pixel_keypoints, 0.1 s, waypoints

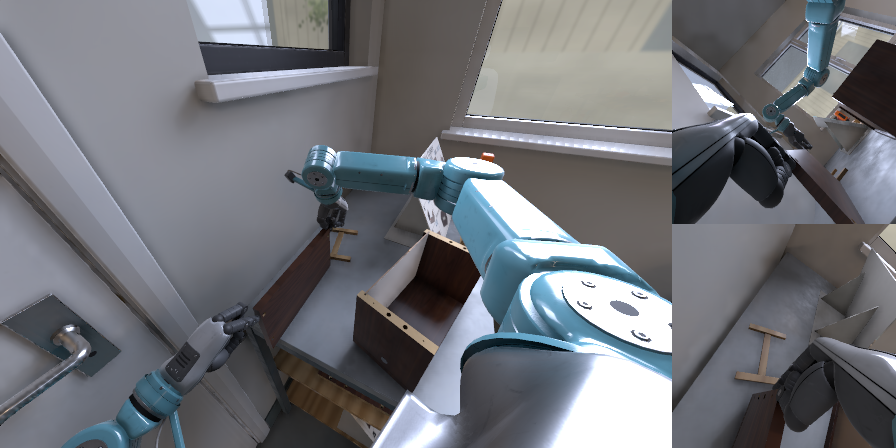R -22 23 634, -24 86 45, 64 -21 74, 0, tips 21 44 80, 17 47 124, 6 44 74. L -157 181 421, 40 -4 92, -36 91 20, 0, tips 21 -44 80, 17 -47 124, 6 -44 74. Base. Head -44 37. Camera 1308, 0 -80 -59

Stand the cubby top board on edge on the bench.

R501451509489511505493509505t500500500i507471483m500500500 L350705486413653491416640490t500499501i496474503m500500500 B500500500 E501500
